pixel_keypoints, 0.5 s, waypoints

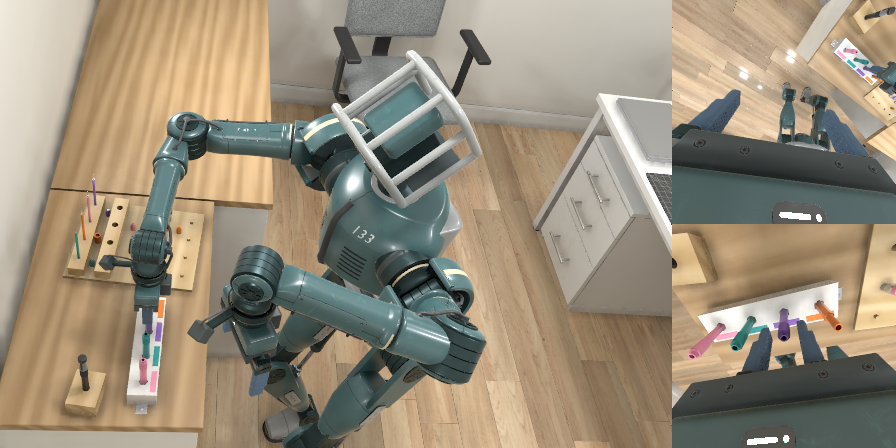R -398 184 1539, -19 67 72, -8 -74 67, 34. L -145 205 1127, -19 67 72, -42 -72 55, 110. Base. Camera 1428, 19 -67 -72

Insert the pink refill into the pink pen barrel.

R307528492306594495308571490 L414628500 B500501500
